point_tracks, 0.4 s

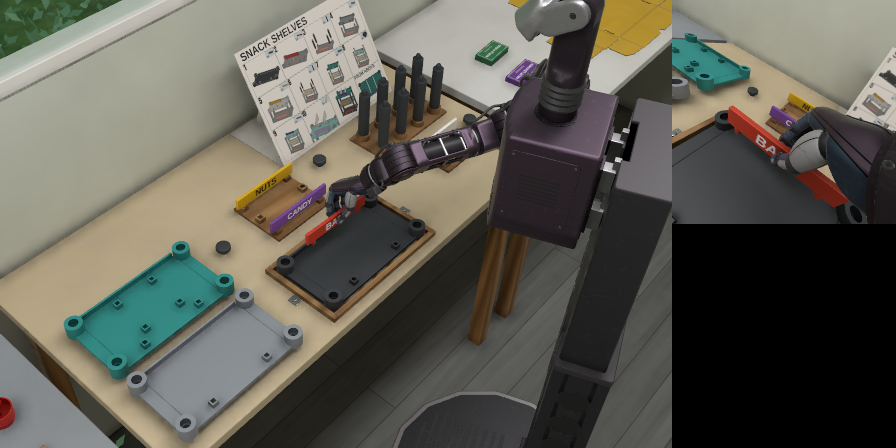R 2 -13 1856, -23 85 48, -85 -42 33, 3, tips 13 31 105, 17 49 105, 4 46 106, -10 43 103, -23 43 92. Base. Camera 1405, 1 -70 -71
0: (348.8, 168.4, 1.799)
1: (340.3, 219.1, 1.853)
2: (331.2, 214.7, 1.860)
3: (0.013, 0.031, 0.105)
4: (0.017, 0.049, 0.105)
5: (0.004, 0.046, 0.106)
6: (-0.010, 0.043, 0.103)
7: (-0.023, 0.043, 0.092)
base: (0.000, 0.000, 0.000)

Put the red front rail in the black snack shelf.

0: (383.3, 190.8, 1.772)
1: (373.5, 241.3, 1.826)
2: (365.3, 237.6, 1.833)
3: (0.011, 0.043, 0.101)
4: (0.017, 0.042, 0.103)
5: (0.004, 0.041, 0.104)
6: (-0.010, 0.042, 0.102)
